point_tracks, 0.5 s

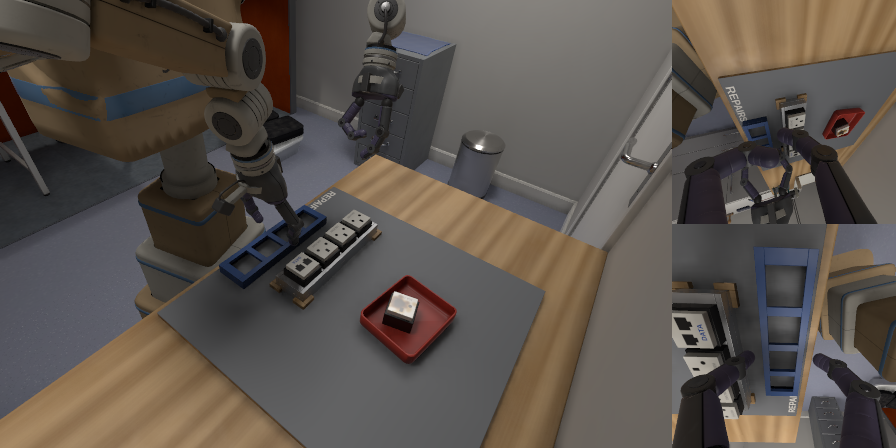R -106 5 656, 6 63 77, -79 -44 43, 67, tips 0 -42 146, 0 42 146. L 54 -137 708, -15 97 21, 78 24 -57, 0, tips 0 0 146, 0 -12 108. Base. Camera 497, 6 -75 -66
0: (258.9, 176.1, 0.564)
1: (292.5, 237.7, 0.638)
2: (256.6, 215.3, 0.675)
3: (0.000, -0.042, 0.146)
4: (0.000, 0.042, 0.146)
10: (374.8, 83.8, 0.682)
11: (368.3, 151.1, 0.702)
12: (359.6, 149.7, 0.713)
13: (0.000, 0.000, 0.146)
14: (0.000, -0.012, 0.108)
base: (0.000, 0.000, 0.000)

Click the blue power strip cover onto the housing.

0: (261.4, 192.3, 0.585)
1: (293.7, 249.9, 0.659)
2: (258.9, 227.6, 0.697)
4: (0.000, 0.041, 0.146)
10: (374.9, 84.0, 0.682)
11: (368.4, 151.3, 0.702)
12: (359.6, 149.8, 0.713)
